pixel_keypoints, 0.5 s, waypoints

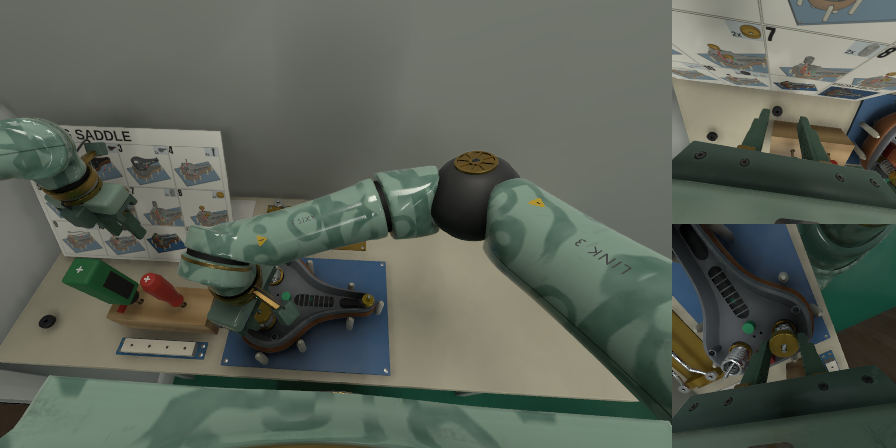R -135 153 512, 0 56 83, -31 79 -53, 38. L -407 13 569, 1 55 83, 99 12 -9, 39. Base. Camera 615, 0 -56 -83

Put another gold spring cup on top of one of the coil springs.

R404590506432601512413659497 L247449501 B500500500
